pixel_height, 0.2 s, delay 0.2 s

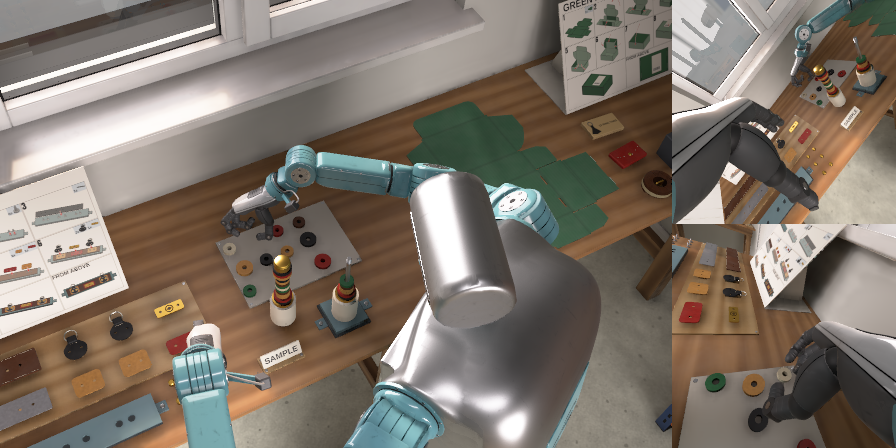R -133 1473 1020, -5 93 -36, -98 2 17, 22, tips 17 21 107, 17 73 108, 6 44 74. L -150 1204 574, 0 100 0, 22 0 -97, 96, tips 15 12 123, 21 -106 124, 4 -106 125. Base. Camera 1558, 3 81 59, 100 -4 0

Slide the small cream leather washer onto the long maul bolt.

R228243032501519501499t500500500i500500500m500500500 L211368354500500500500 B500500500
